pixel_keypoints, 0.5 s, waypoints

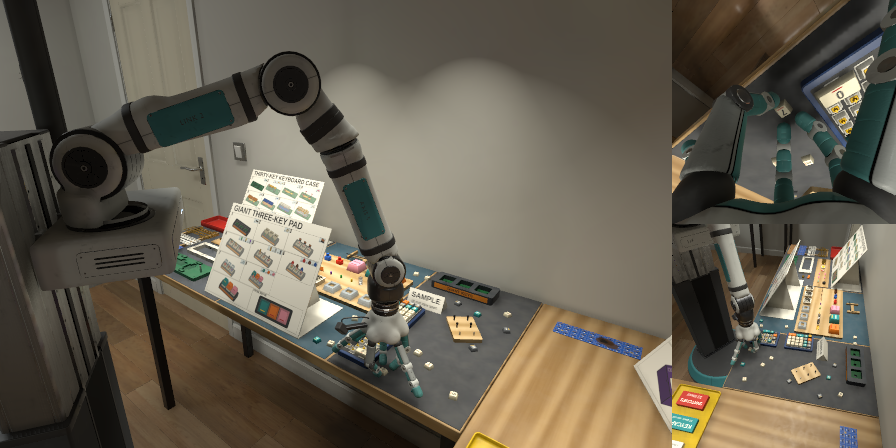R 109 326 933, 2 94 34, 66 -27 71, 28, tips 0 -22 147, 113 -37 129, 13 18 147, -13 18 147, -111 -36 131. Base. Camera 644, -2 -94 -34

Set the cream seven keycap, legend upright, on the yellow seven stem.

R547645501542718506550706496t500506499i497501503m495494499r503495500l499500499 B500500500
